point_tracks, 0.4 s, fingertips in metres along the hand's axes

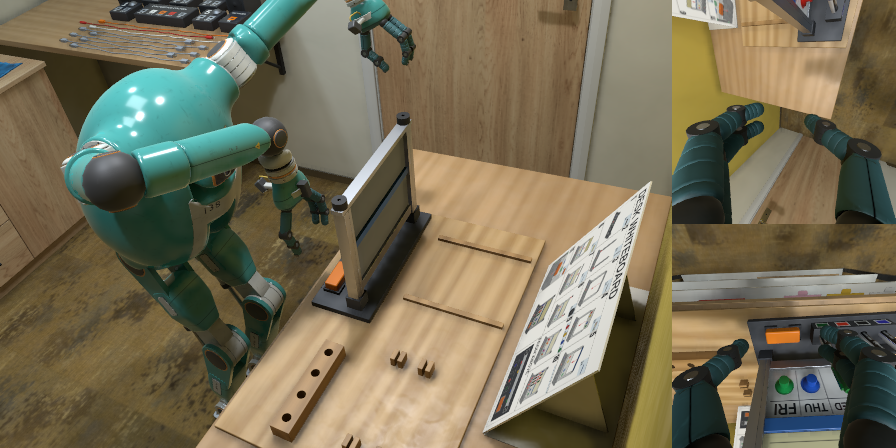R -57 19 1280, 29 76 58, 46 -64 62, 79, tips 0 -49 145, 12 47 147, -12 47 147. L 130 -358 1370, 52 76 38, -71 14 69, 45, tips 0 32 146, 12 -30 146, -12 -31 147. Base. Camera 980, -14 -75 -65
0: (287.7, 185.4, 1.210)
1: (295.2, 248.2, 1.249)
2: (318.7, 216.8, 1.310)
3 thumb: (0.000, -0.049, 0.145)
4 index: (0.012, 0.047, 0.147)
5 middle: (-0.012, 0.047, 0.147)
10: (366.5, 11.0, 1.324)
11: (382.8, 64.4, 1.392)
12: (405.6, 54.9, 1.348)
13 thumb: (0.000, 0.032, 0.146)
14 index: (0.012, -0.030, 0.146)
15 middle: (-0.012, -0.031, 0.147)
base: (0.000, 0.000, 0.000)

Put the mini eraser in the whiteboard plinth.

0: (282.0, 179.5, 1.206)
1: (289.3, 242.7, 1.245)
2: (313.2, 211.5, 1.306)
5 middle: (-0.012, 0.048, 0.147)
10: (366.4, 10.9, 1.324)
11: (382.8, 64.3, 1.392)
12: (405.6, 54.8, 1.348)
13 thumb: (0.000, 0.031, 0.146)
15 middle: (-0.012, -0.030, 0.147)
